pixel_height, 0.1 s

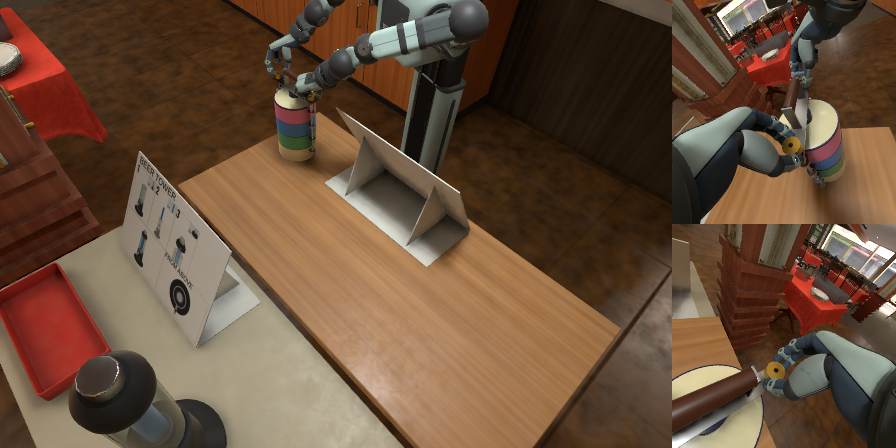R -157 725 1178, -12 93 -36, -96 -1 30, 21, tips 13 21 105, 20 55 105, 5 54 105, -8 36 47. L -54 726 1065, 6 92 38, 98 2 -19, 20, tips 13 -22 104, 20 -55 106, 6 -54 105, -8 -36 47. Base. Camera 979, 2 77 63, 100 -2 0

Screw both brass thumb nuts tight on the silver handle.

R277072253500500500501i500501500m500502500r500499501 L310094252500500500502t500501500i500499500m500499500r500501501 B500500500
